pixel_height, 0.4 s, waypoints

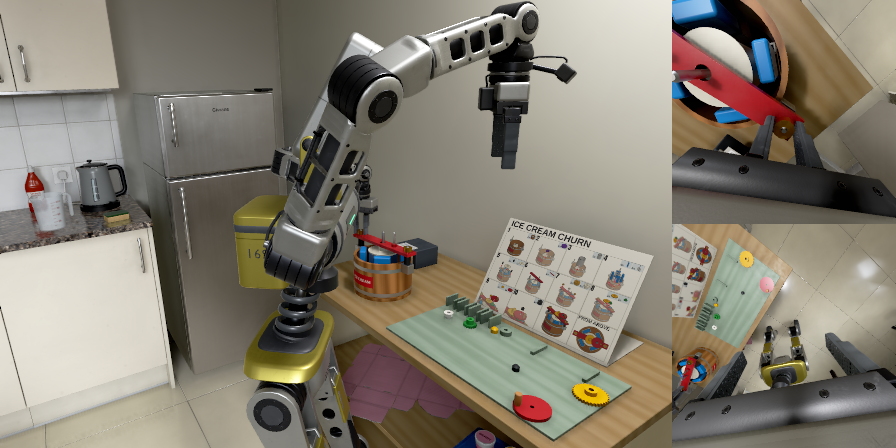R 283 137 804, 0 100 0, -18 0 -98, 110. L 77 526 1584, 0 100 0, -86 0 50, 27. Base. Camera 712, -1 30 95, 100 2 0

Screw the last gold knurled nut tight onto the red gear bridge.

R502154575 L360229187500512500492 B500500500
